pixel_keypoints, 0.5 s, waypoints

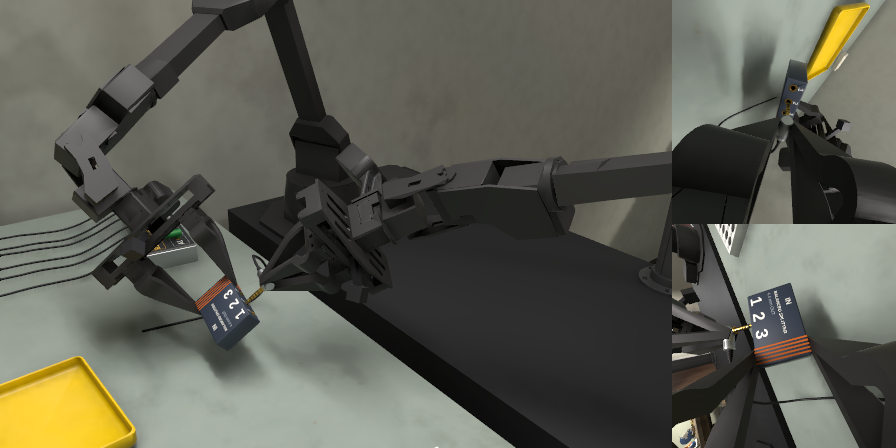R -131 72 663, 68 72 11, -73 68 4, 45. L -66 55 642, -87 40 30, -49 -54 -69, 10. Camera 1257, 0 -91 -40

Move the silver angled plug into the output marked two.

R298478501395574501359624500 L535511503428572507439586496
